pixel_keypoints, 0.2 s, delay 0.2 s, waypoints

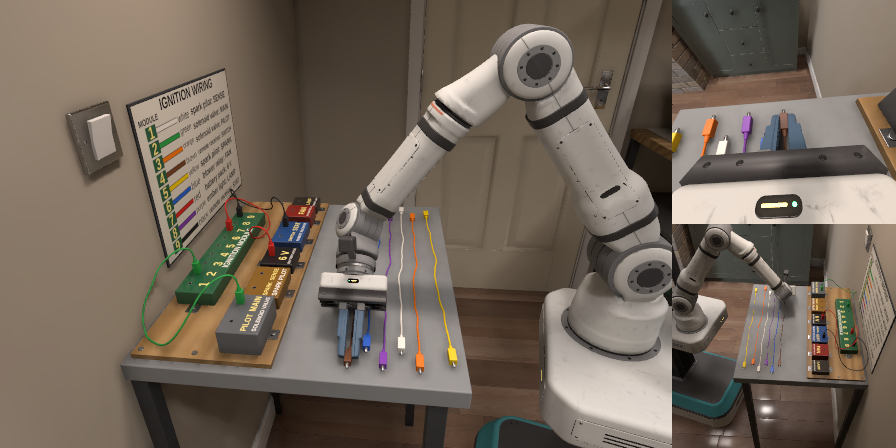R 20 199 674, -10 88 -47, -99 -4 14, 11. Base. Camera 1350, -4 -89 -46

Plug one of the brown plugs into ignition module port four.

R517578499517685501504683499
